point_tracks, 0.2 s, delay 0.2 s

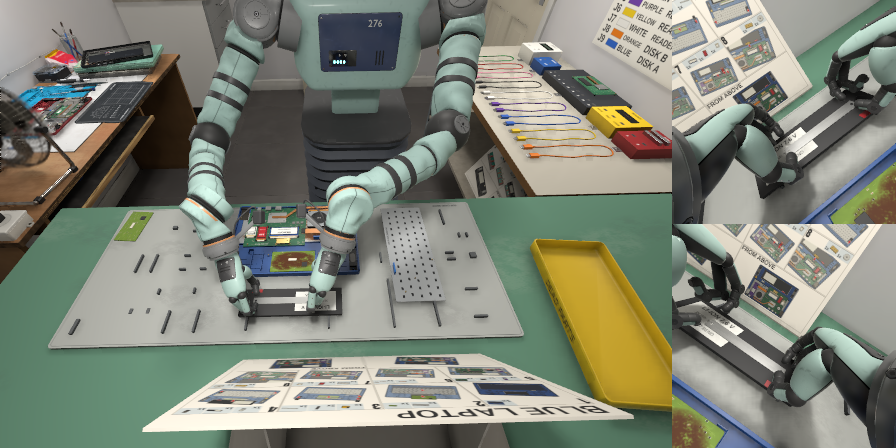R -155 152 626, 34 63 70, 6 72 -69, 6, tips 15 26 90, 15 53 92, 5 36 62. L -50 140 618, -31 64 71, 8 -72 69, 17, tips 14 -19 91, 14 -59 92, 6 -37 59. Base. Camera 581, -1 -68 -73
0: (220.5, 267.6, 0.542)
1: (257.0, 294.4, 0.635)
2: (255.6, 306.4, 0.617)
3: (0.015, 0.026, 0.090)
4: (0.015, 0.053, 0.092)
5: (0.005, 0.036, 0.062)
10: (327.3, 261.0, 0.534)
11: (310.7, 287.0, 0.631)
12: (308.2, 303.6, 0.606)
13: (0.014, -0.019, 0.091)
14: (0.014, -0.059, 0.092)
15: (0.006, -0.037, 0.059)
base: (0.000, 0.000, 0.000)

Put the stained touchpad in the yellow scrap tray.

0: (222.1, 251.4, 0.511)
1: (249.3, 284.2, 0.607)
2: (247.6, 296.3, 0.589)
10: (313.1, 247.0, 0.531)
11: (307.5, 273.6, 0.634)
12: (299.3, 286.4, 0.614)
13: (0.014, -0.022, 0.090)
14: (0.014, -0.057, 0.092)
15: (0.005, -0.037, 0.062)
